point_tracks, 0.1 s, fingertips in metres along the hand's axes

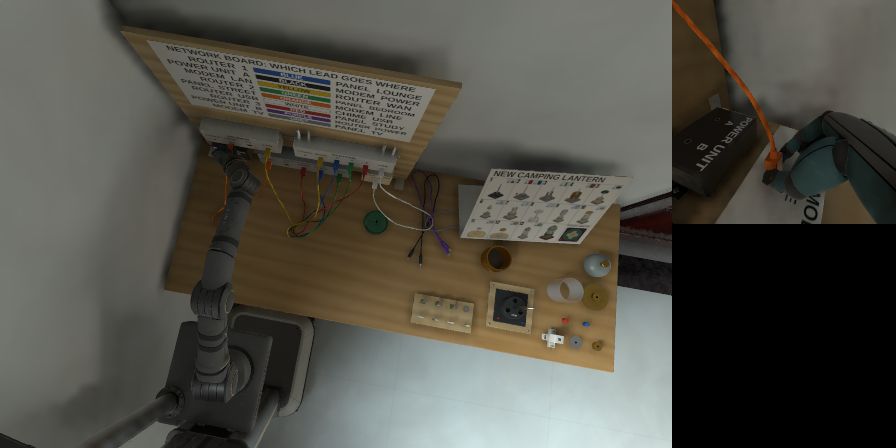R -325 -234 1216, 13 -61 78, -98 -18 2, 3, tips 14 29 104, 14 51 105, 6 37 53. Base. Camera 1356, 1 -19 -98
0: (215.4, 166.5, 1.122)
1: (233.2, 147.6, 1.215)
2: (226.0, 146.3, 1.216)
3 thumb: (0.014, 0.029, 0.104)
4 index: (0.014, 0.051, 0.105)
5 middle: (0.006, 0.037, 0.053)
base: (0.000, 0.000, 0.000)

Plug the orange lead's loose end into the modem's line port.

0: (216.1, 165.4, 1.123)
1: (233.5, 146.5, 1.216)
2: (227.2, 145.3, 1.217)
3 thumb: (0.015, 0.051, 0.095)
4 index: (0.017, 0.029, 0.094)
